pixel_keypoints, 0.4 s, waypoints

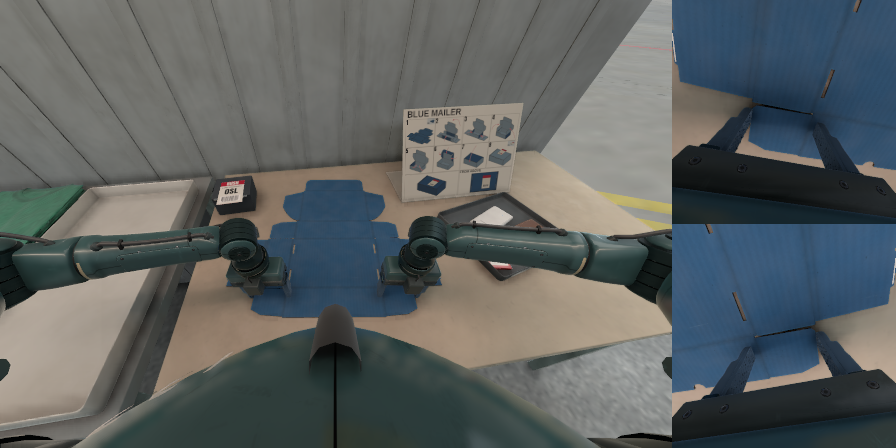R 155 168 553, -5 69 73, 100 3 4, 81. L -164 168 554, 5 67 74, 100 -4 -3, 81. Base. Head 0 47. Camera 537, 0 -68 -73

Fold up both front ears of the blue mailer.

R578547437539591439578593451 L418551434457592438418596448 B500500500
